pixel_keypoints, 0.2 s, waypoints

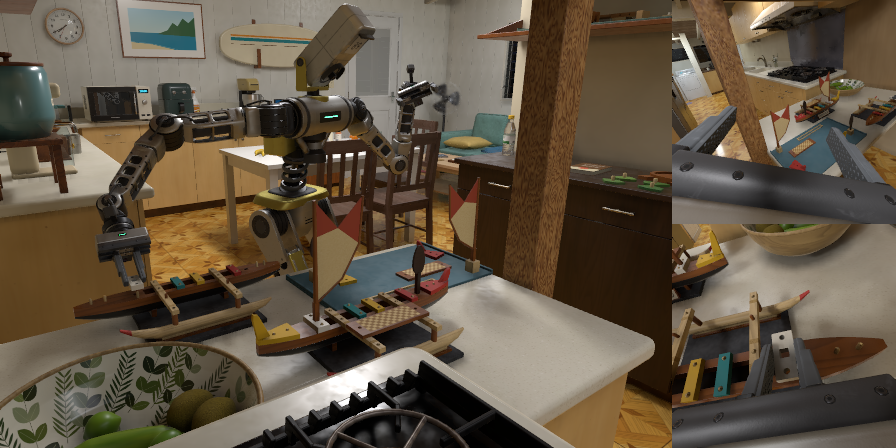R -447 120 1069, 45 75 -48, -84 17 -52, 25. L 282 -435 1645, 0 36 -93, -92 36 14, 110. Base. Camera 1276, 0 -96 -29

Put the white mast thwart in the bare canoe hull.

R286518500303579493294581506 L576303500 B500500500
